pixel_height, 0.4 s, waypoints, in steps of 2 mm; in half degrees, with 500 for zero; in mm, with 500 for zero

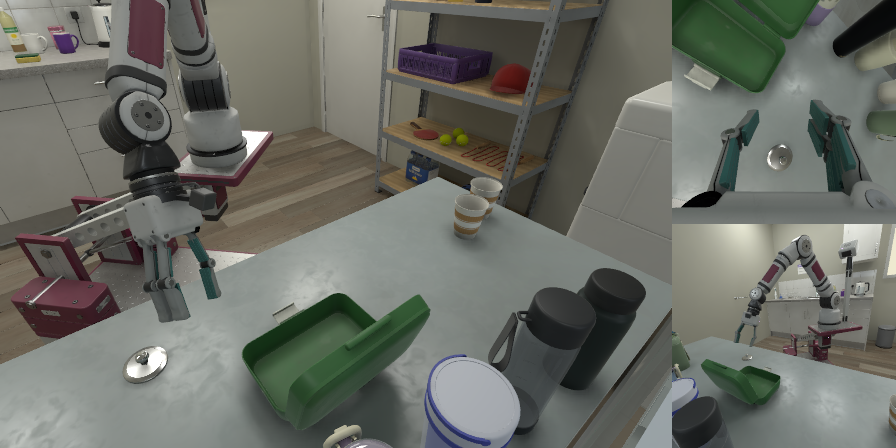R -204 372 358, 26 85 -46, -37 -35 -86, 64. Camera 1264, -1 57 82, 100 1 0

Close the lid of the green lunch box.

R255291462485456519500
